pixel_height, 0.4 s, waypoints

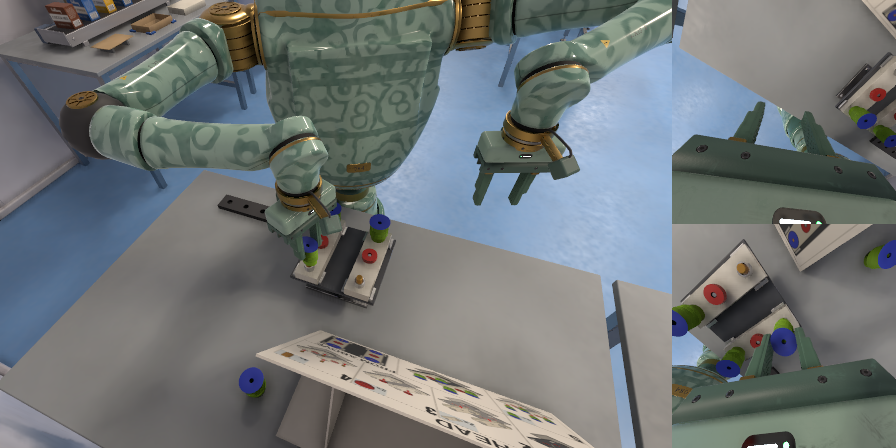R -63 489 371, 0 100 -1, -68 -1 -74, 31. L 269 427 424, 0 100 0, -100 0 1, 52. Base. Camera 655, -2 76 65, 100 3 0

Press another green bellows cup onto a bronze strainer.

R306251143500500500498 L495196229
